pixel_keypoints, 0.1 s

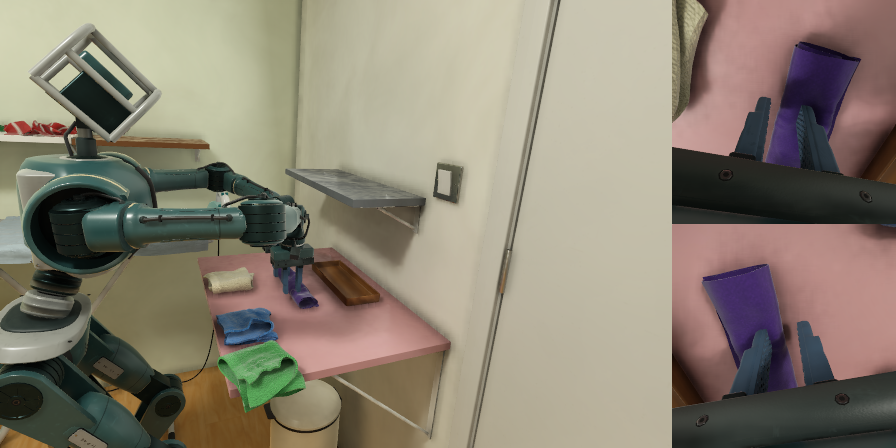R -124 179 1065, -4 96 26, -91 7 -40, 25. L -168 148 1175, -5 96 26, 92 -6 40, 26. Base. Camera 490, 7 -96 -26

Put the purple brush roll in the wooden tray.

R459534503469592506450596503 L448514503456568504442571505 B500500500
